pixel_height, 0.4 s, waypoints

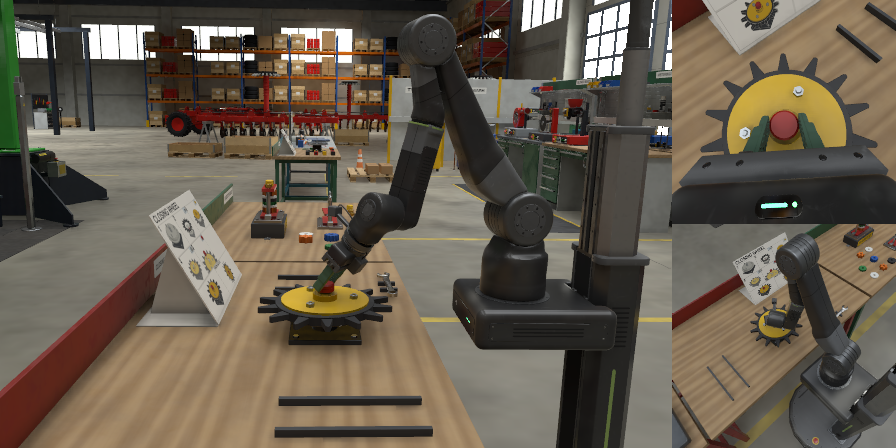R -20 392 1288, -51 79 33, 55 0 84, 40. Base. Camera 510, 0 19 98, 100 -1 0

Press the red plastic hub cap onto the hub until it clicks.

R324286109499500500461 B500500500
